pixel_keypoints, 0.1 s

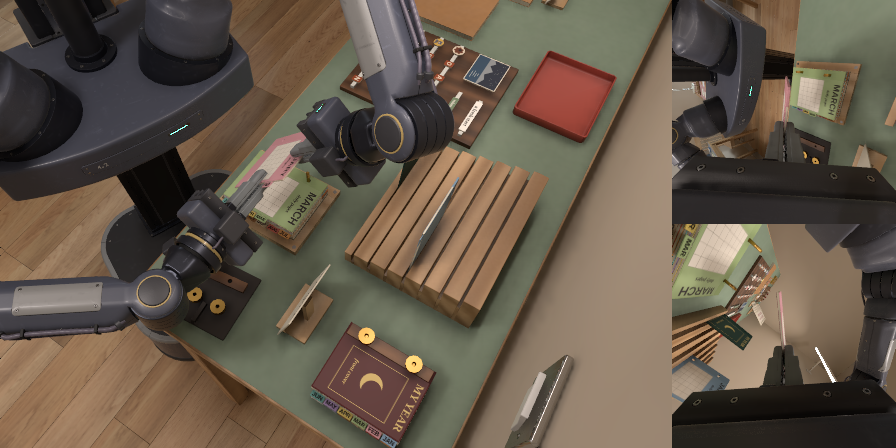R -111 -65 799, 54 -74 41, -60 -68 -42, 2. L -48 -101 769, -59 2 81, 60 68 43, 2. Base. Camera 1654, -1 -49 -87

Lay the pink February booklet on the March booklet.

R373524500428439499420427501 L517375500474407505458378496 B500500500
